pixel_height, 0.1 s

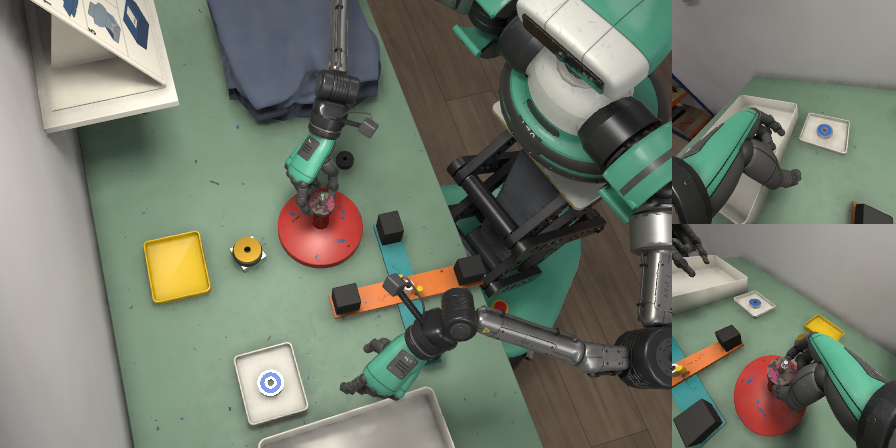R 33 1252 631, 26 92 -29, -76 2 -65, 21, tips 13 24 123, 14 76 124, 6 45 62, -10 43 56, -22 42 51. L 92 1216 308, -36 91 22, 53 0 85, 40, tips 15 -9 125, 15 -85 126, 6 -43 74, -10 -40 66, -22 -39 60. Camera 1369, 4 91 42, 100 -5 0

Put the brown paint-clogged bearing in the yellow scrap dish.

R321193152499500501485t509547476i512443470m500499501r500500500l500500500 L357367153500500500501t500500500m500500500r500500499l500500500
